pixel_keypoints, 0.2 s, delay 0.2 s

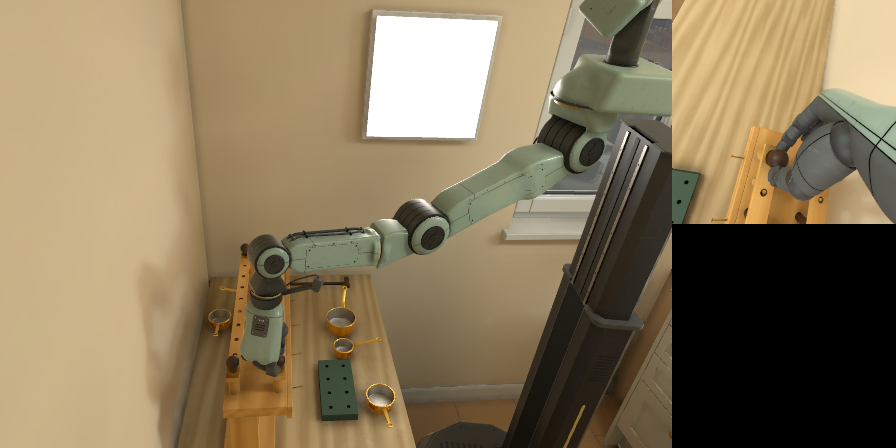R -129 294 1064, 5 56 83, -24 81 -53, 10, tips 20 36 148, 23 76 150, 9 54 76, -13 51 67. Base. Camera 1147, 5 -86 -51

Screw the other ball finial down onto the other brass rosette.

R419659514443693496437704505t508532488i503465485m500500500r500499501 B500500500
